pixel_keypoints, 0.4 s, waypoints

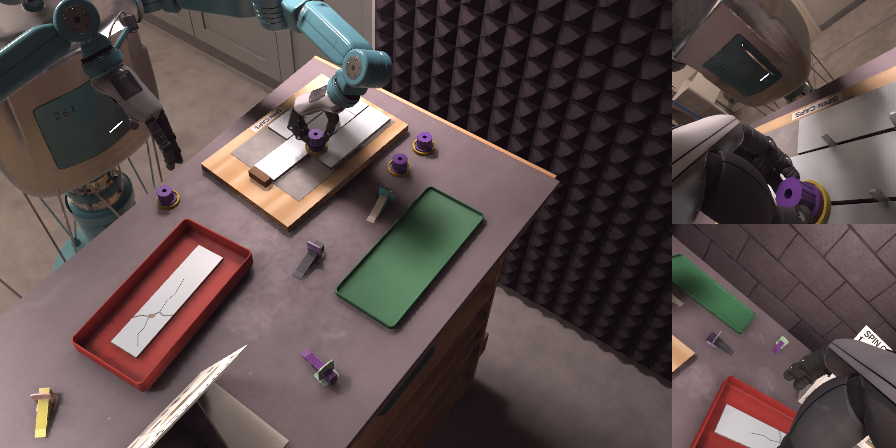R -302 -138 1239, 3 62 79, 69 55 -46, 96, tips 15 -12 123, 21 106 124, 4 106 125. L -41 -178 1492, 2 62 78, 98 13 -13, 21, tips 16 -28 124, 23 -64 125, 6 -63 124. Base. Camera 1130, -3 -62 -79

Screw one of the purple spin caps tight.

R301293500299350500339402500 L476298500485369499474362501t500479493i499510497m500508497 B500500500
